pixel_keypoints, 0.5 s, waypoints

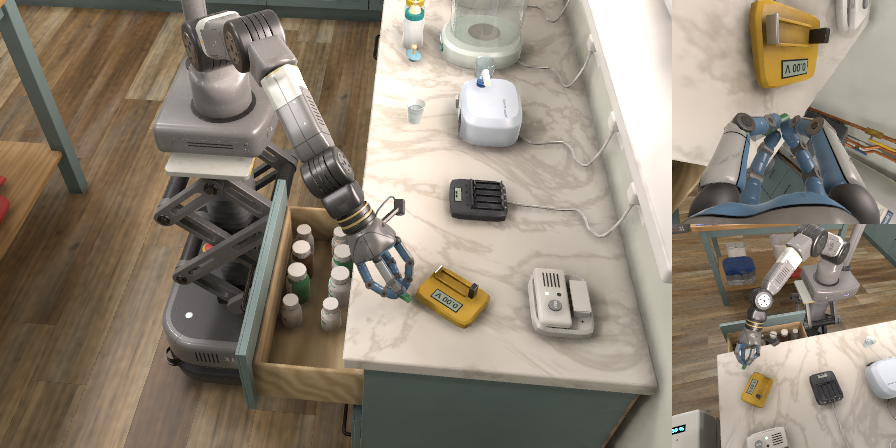R 108 106 1095, 53 82 22, -8 30 -95, 7, tips 0 -13 123, 4 0 118, 0 7 119, -14 0 123. Camera 1131, -1 -68 -74

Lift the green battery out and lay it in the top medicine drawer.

R524528521560609519560616525t500510494i495500496m500493495r516500490
